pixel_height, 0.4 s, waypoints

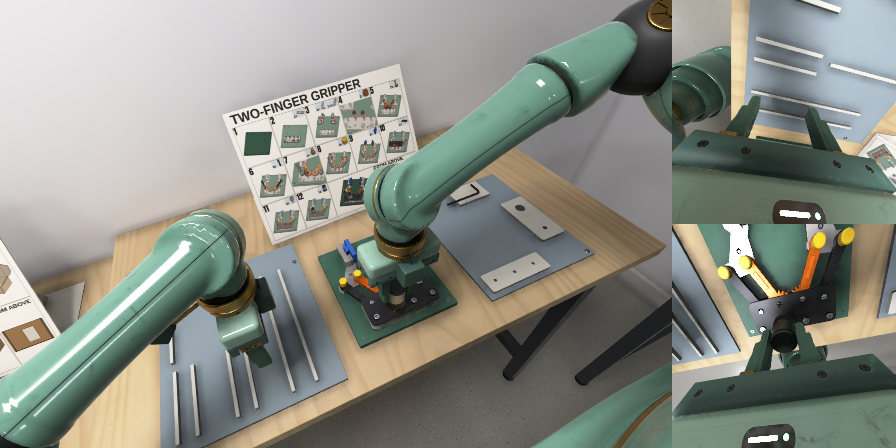R 52 471 292, -1 100 0, 93 1 37, 32. L -166 455 213, -1 100 0, -38 0 92, 64. Base. Camera 556, -7 72 69, 99 10 0

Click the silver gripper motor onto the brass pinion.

R394293071501500500468 L257336100500501500500 B500501500
